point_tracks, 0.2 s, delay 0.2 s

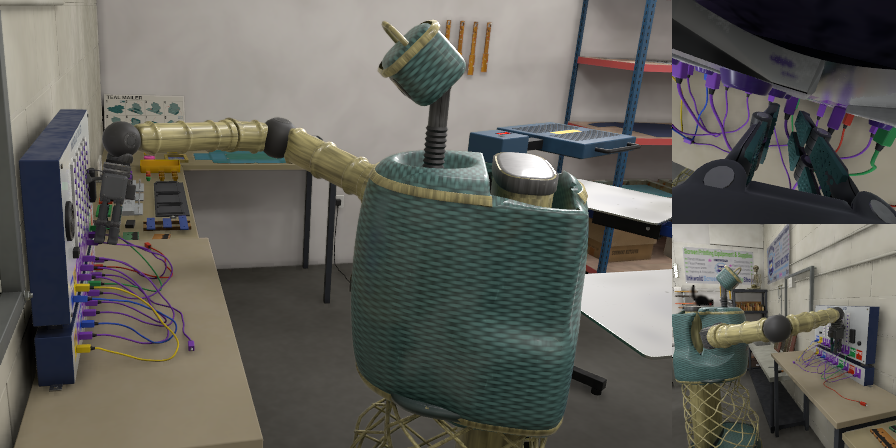R -546 27 1592, -16 99 3, -28 -8 96, 24. Base. Camera 694, 5 -95 -30
0: (113.5, 184.7, 1.588)
1: (105.4, 235.3, 1.571)
2: (106.4, 233.6, 1.613)
base: (0.000, 0.000, 0.000)

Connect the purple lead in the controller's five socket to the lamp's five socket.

0: (117.2, 182.4, 1.589)
1: (109.3, 232.9, 1.574)
2: (109.9, 231.4, 1.612)
